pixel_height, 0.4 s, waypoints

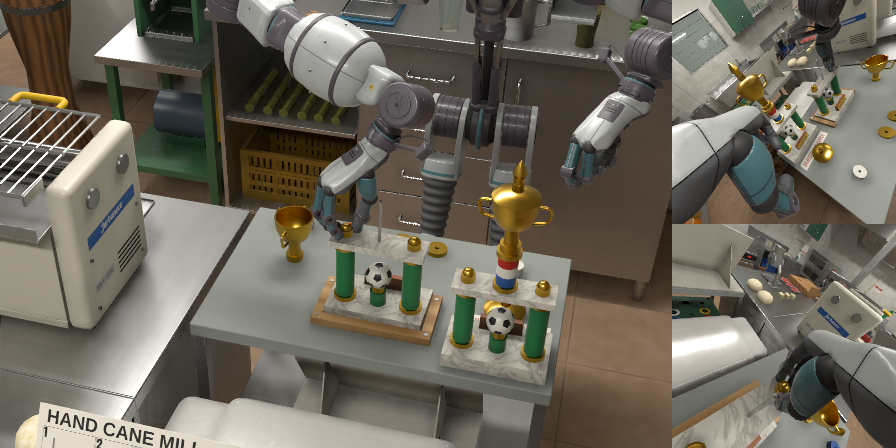R 25 1078 1491, 1 100 -2, -97 1 -26, 16, tips 21 40 153, 33 77 155, 8 75 153. L 462 989 1510, 1 100 0, 72 -1 69, 29, tips 24 -24 133, 24 -92 135, 9 -54 93. Base. Camera 1273, 0 58 81, 100 0 0

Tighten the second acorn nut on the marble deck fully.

R346225196502605501485t503514496i499493498m501495498 L587180284500500500501t500501500i500500500m500500500 B500500500
